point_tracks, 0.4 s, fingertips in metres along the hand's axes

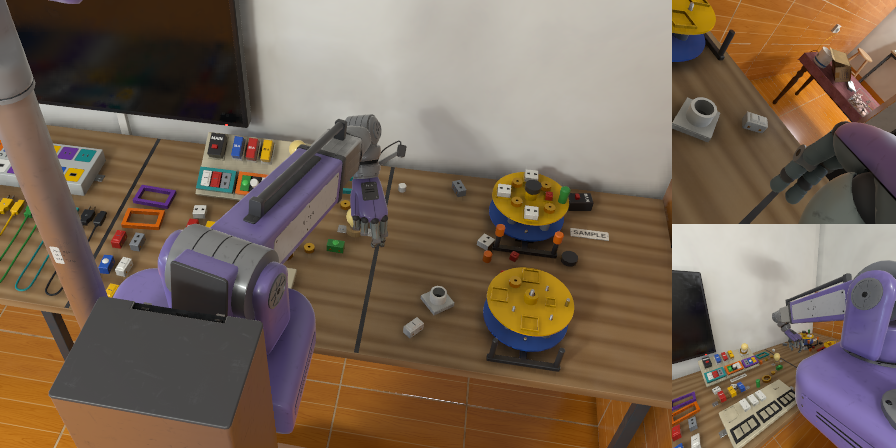R 87 21 1629, 1 70 72, 15 71 -69, 37, tips 15 22 122, 24 74 123, 6 74 123, -8 31 78, -18 32 70. Base. Camera 1312, 0 -69 -72
0: (376.4, 192.9, 1.543)
1: (372.3, 223.3, 1.649)
2: (377.1, 241.8, 1.610)
3 thumb: (0.015, 0.022, 0.122)
4 index: (0.024, 0.074, 0.123)
5 middle: (0.006, 0.074, 0.123)
6 ring: (-0.008, 0.031, 0.078)
7 little: (-0.018, 0.032, 0.070)
base: (0.000, 0.000, 0.000)

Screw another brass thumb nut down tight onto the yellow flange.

0: (324.3, 182.3, 1.577)
1: (318.8, 213.3, 1.681)
2: (331.1, 229.3, 1.647)
7 little: (-0.018, 0.033, 0.071)
